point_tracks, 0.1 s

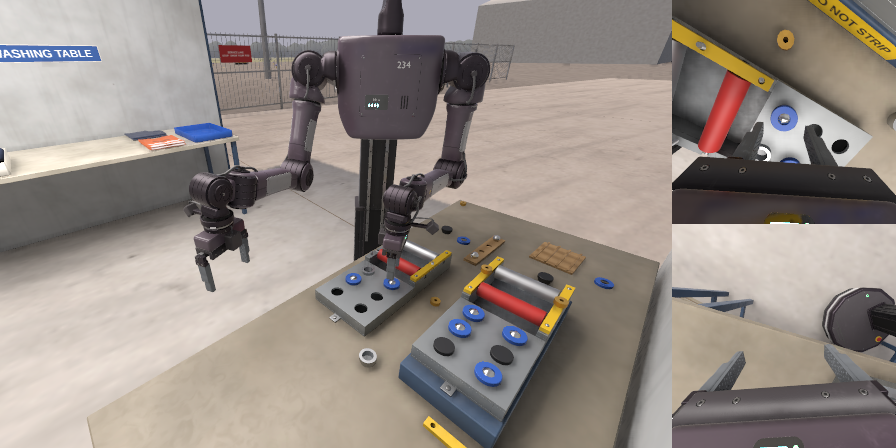R -257 113 742, 1 88 48, 41 -44 80, 110. L 159 123 860, 0 88 48, -37 45 -82, 56. Base. Camera 619, 0 -88 -48
0: (218.5, 226.4, 0.684)
1: (207.8, 286.4, 0.690)
2: (245.4, 255.8, 0.794)
10: (396.0, 229.9, 0.803)
11: (389.0, 275.3, 0.829)
12: (395.0, 259.9, 0.891)
base: (0.000, 0.000, 0.000)

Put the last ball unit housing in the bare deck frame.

0: (218.4, 226.5, 0.684)
1: (207.7, 286.5, 0.690)
2: (245.3, 255.9, 0.793)
10: (396.3, 230.0, 0.803)
11: (389.2, 275.3, 0.829)
12: (395.2, 259.9, 0.891)
